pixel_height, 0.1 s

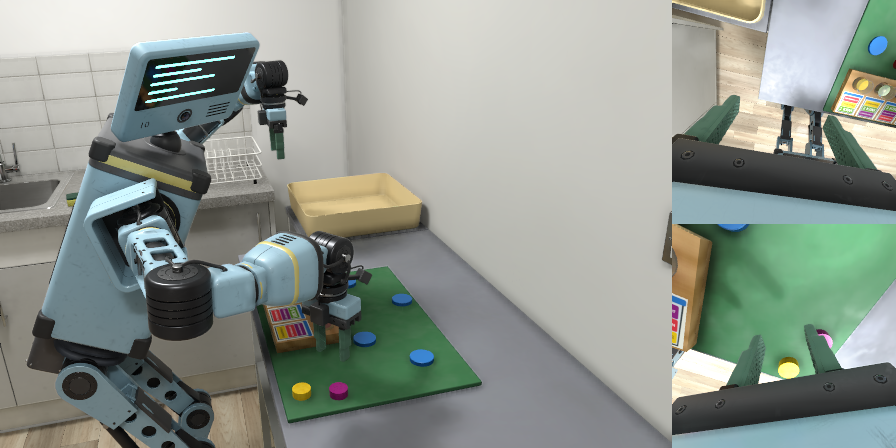R -32 645 1013, -1 100 0, 79 1 -62, 48. L -180 390 1637, 0 100 0, 25 0 -97, 100. Base. Camera 717, -1 35 94, 100 4 0

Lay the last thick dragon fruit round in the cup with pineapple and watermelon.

R336368057499500500500 L276149327500500500500 B500500500
